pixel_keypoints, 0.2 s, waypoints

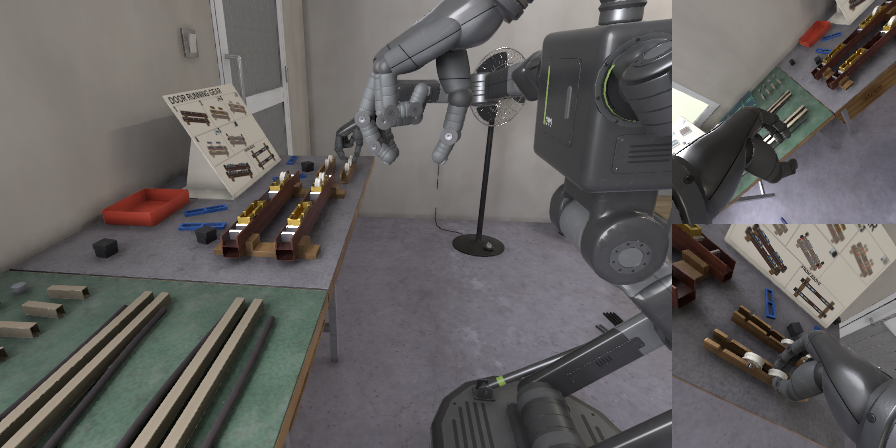R 41 -204 1268, 3 92 38, -99 -4 16, 10, tips 15 32 125, 24 57 126, 7 57 125, -10 40 66, -22 40 59. L 78 -74 406, 3 92 39, 95 10 -31, 33, tips 15 -23 124, 24 -71 125, 6 -71 125, -10 -40 66, -22 -39 60. Base. Camera 1196, -3 -92 -38

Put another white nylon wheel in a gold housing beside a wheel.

R511332494515392495509392494t501518494i498494497m499491497r500500497l501500497 L583186500608388499549385502t500501500i500500500m500499500r500500500l500500500 B500500500
